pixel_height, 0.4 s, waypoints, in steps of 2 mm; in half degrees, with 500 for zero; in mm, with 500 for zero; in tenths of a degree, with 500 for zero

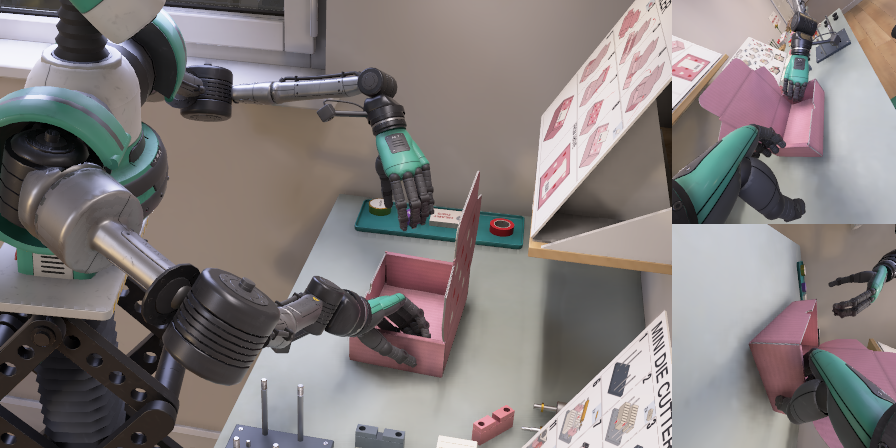R 125 876 1180, 67 74 -8, 17 -5 98, 4, tips 12 38 124, 19 57 125, 4 56 125, -12 56 121, -27 55 108. L 120 778 1460, 11 99 -5, -29 7 95, 77, tips 15 -1 124, 21 -93 125, 4 -92 125, -12 -92 122, -28 -94 108. Base. Camera 1704, 1 48 88, 100 -2 0

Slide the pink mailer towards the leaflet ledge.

R407355414500500500496t506527488i501487495m500493498r500497499l500499500 L396210463500500500501t500500500i500500500m500500500r500500500l500500500 B508497500
